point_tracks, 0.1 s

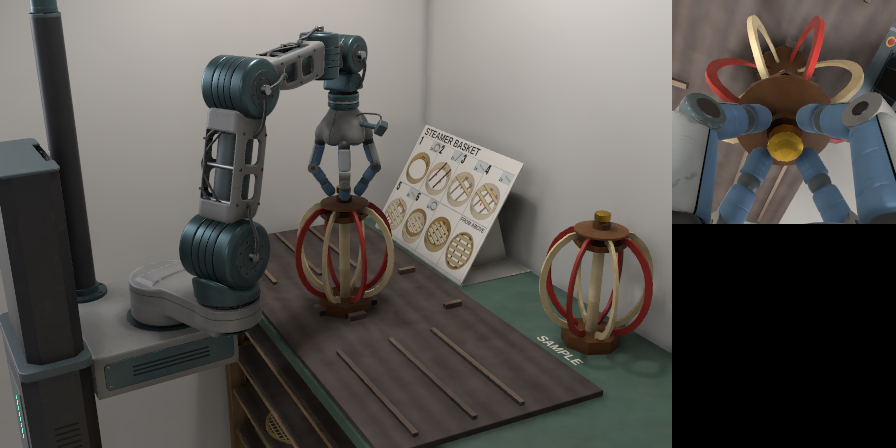R 17 -72 1583, 1 94 34, -100 1 0, 35, tips 0 -27 157, 27 0 157, 0 27 157, -27 0 157. Base. Camera 753, -2 -94 -35
0: (342.8, 126.7, 1.542)
1: (357.5, 186.3, 1.583)
2: (329.5, 186.7, 1.583)
3: (0.000, -0.027, 0.157)
4: (0.027, 0.000, 0.157)
5: (0.000, 0.027, 0.157)
6: (-0.027, 0.000, 0.157)
base: (0.000, 0.000, 0.000)

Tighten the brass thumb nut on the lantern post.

0: (342.8, 126.7, 1.543)
1: (355.4, 186.3, 1.583)
2: (331.4, 186.7, 1.583)
3: (0.000, -0.023, 0.157)
4: (0.023, 0.000, 0.157)
5: (0.000, 0.023, 0.157)
6: (-0.022, 0.000, 0.157)
